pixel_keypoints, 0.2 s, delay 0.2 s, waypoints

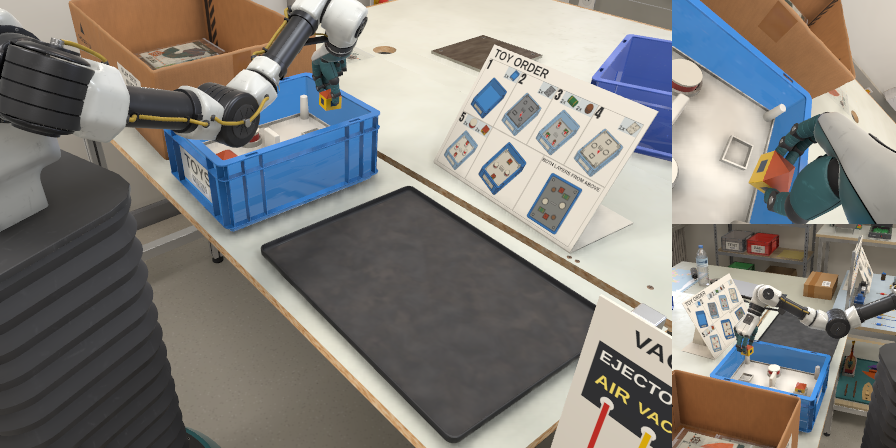R -13 -287 1358, 13 78 62, -42 -52 74, 33, tips 15 22 124, 24 70 125, 6 70 125, -10 42 56, -22 42 51. Base. Camera 746, -1 -81 -58

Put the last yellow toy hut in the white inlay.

R468263541482338547473329537t501514497i499492498m500493498r500501500l500500500 B500500500
